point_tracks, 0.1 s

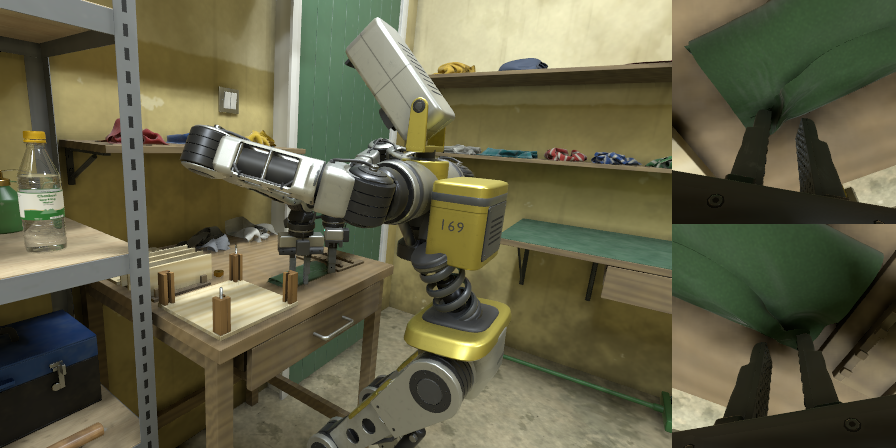R -13 122 1092, -5 98 21, -8 -22 97, 22. L -95 143 982, -6 97 22, 97 0 25, 22. Base. Camera 1182, 6 -97 -22
0: (332.3, 224.9, 1.066)
1: (330.8, 268.0, 1.072)
2: (329.9, 263.2, 1.113)
10: (299.9, 233.2, 0.956)
11: (306.3, 277.9, 0.987)
12: (290.2, 278.5, 0.977)
base: (0.000, 0.000, 0.000)

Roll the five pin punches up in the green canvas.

0: (332.4, 224.3, 1.066)
1: (330.8, 267.5, 1.071)
2: (329.9, 262.7, 1.112)
10: (299.8, 231.9, 0.955)
11: (306.1, 276.6, 0.986)
12: (290.1, 277.2, 0.976)
